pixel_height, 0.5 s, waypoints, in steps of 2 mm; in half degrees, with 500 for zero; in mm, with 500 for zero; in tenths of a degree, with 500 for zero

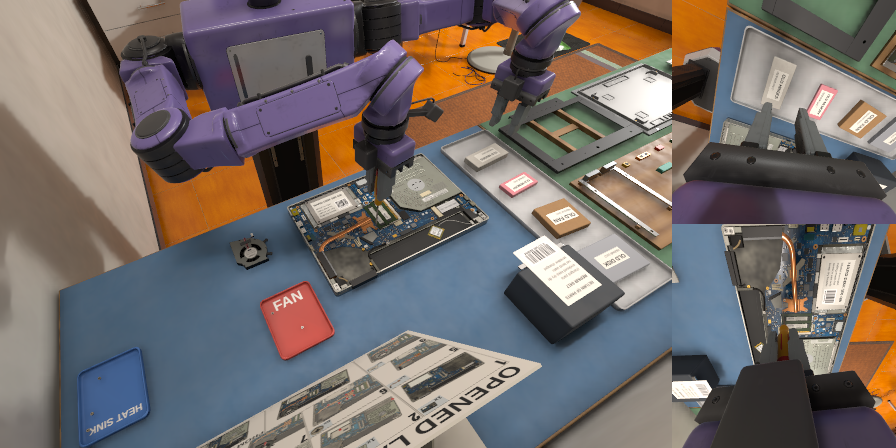R 59 456 442, 0 100 0, -59 0 81, 16. L 345 468 636, 0 100 0, 64 0 -77, 34. Base. Camera 1390, -3 78 62, 100 4 0

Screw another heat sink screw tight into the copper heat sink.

R379188467500500500484 L504123461 B500500500
